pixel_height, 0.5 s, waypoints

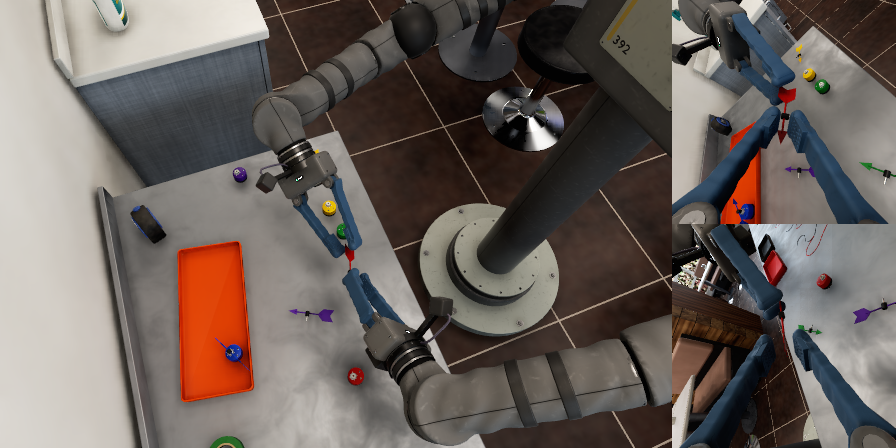R 26 733 311, 49 42 -77, -73 68 -10, 22. L 45 725 241, -39 42 82, 67 74 -6, 10. Camera 884, 1 90 43, 100 -1 0

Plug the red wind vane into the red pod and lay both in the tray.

R347249147500500500500 L356280159500500500497
